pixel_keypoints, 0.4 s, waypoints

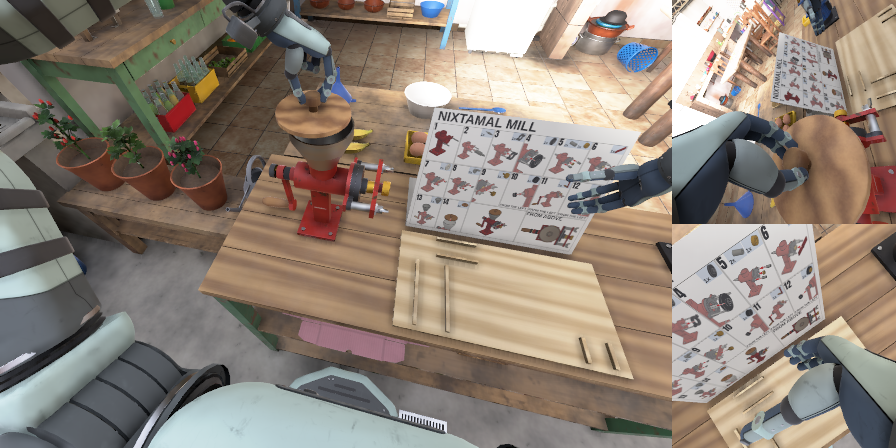R 437 -63 486, -75 10 65, 64 32 69, 81, tips 13 -10 103, 18 90 104, 3 90 105, -10 90 102. L -39 -213 436, 0 57 82, -92 31 -22, 20, tips 13 -22 104, 21 -54 106, 5 -54 105, -8 -36 47. Base. Camera 606, 0 -57 -82

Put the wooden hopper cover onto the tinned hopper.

R839426501t500499499i500500500m500500500r500499500 L476189548475318541489313533t502480494i498511496m500509496r500500500 B500500500
